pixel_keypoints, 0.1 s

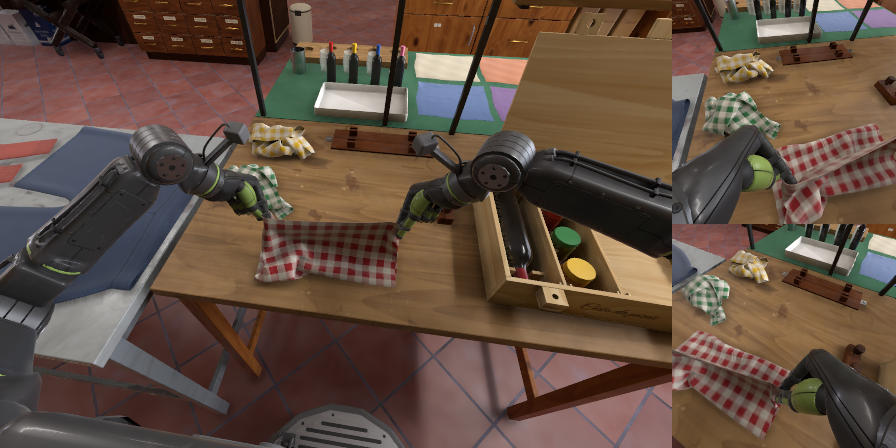R 124 13 567, -43 78 44, -1 -49 87, 0, tips 13 44 125, 17 52 126, 6 45 63, -10 43 56, -22 42 51. L -129 -5 573, 49 76 44, 0 50 -87, 0, tips 10 -59 117, 22 -25 112, 6 -48 63, -10 -43 56, -22 -42 51. Base. Head 8 50. Camera 529, 0 -64 -77

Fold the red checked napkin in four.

R599427489563509492561501492t507537481i508462478m500500500r500500500l500500500 L394413492432494493434488494t508485492i501505496m500503499r500500500l500500500 B500500500 E500500
